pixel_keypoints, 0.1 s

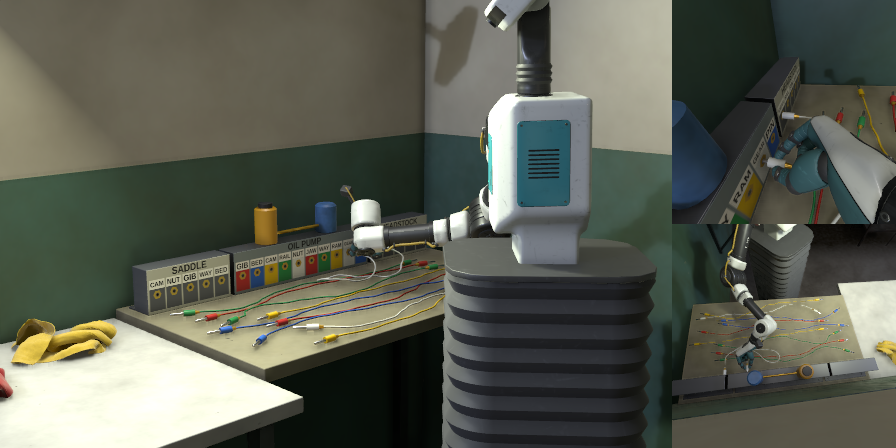R 57 74 2507, -45 62 65, 75 -14 65, 1, tips 15 35 124, 20 57 125, 7 45 65, -10 42 57, -22 42 52. Base. Camera 1442, -1 -98 -20

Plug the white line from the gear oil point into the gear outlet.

R543500498517542497526539499t501498500i500503500m500500500r500499501l500500500 B500500500
